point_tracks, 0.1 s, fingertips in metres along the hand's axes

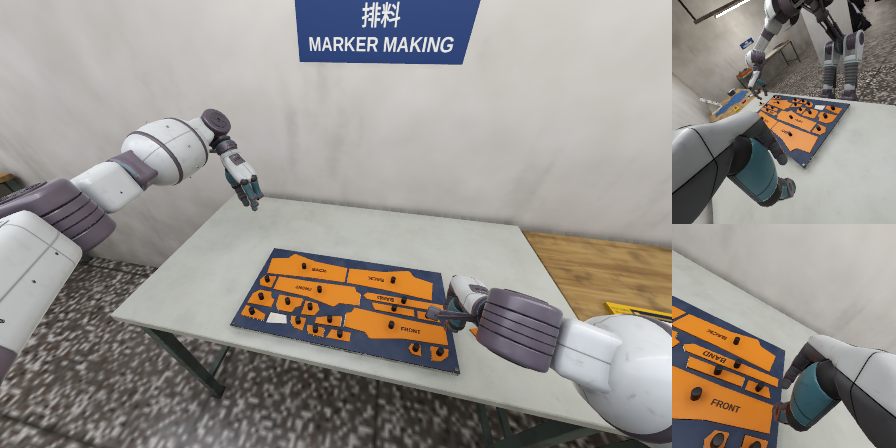R 272 220 549, 2 72 69, 37 -65 67, 13, tips 21 35 153, 23 81 155, 8 54 93. L -285 -68 763, 6 80 59, -80 -32 51, 13, tips 21 -35 154, 23 -81 155, 9 -54 92. Base. Camera 603, 0 -78 -63
0: (468.0, 288.4, 0.467)
1: (448.5, 321.4, 0.538)
2: (449.0, 308.9, 0.560)
3 thumb: (0.021, 0.035, 0.153)
4 index: (0.023, 0.081, 0.155)
5 middle: (0.008, 0.054, 0.093)
10: (237.9, 168.2, 0.692)
11: (246.0, 201.1, 0.771)
12: (252.0, 203.8, 0.755)
13 thumb: (0.021, -0.035, 0.154)
14 index: (0.023, -0.081, 0.155)
15 middle: (0.009, -0.054, 0.092)
base: (0.000, 0.000, 0.000)

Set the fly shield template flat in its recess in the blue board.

0: (493.8, 288.7, 0.470)
1: (470.9, 321.4, 0.541)
2: (473.8, 310.3, 0.560)
3 thumb: (0.022, 0.034, 0.153)
5 middle: (0.008, 0.054, 0.092)
10: (237.9, 168.4, 0.692)
11: (246.0, 201.3, 0.771)
12: (252.0, 203.9, 0.755)
15 middle: (0.008, -0.054, 0.092)
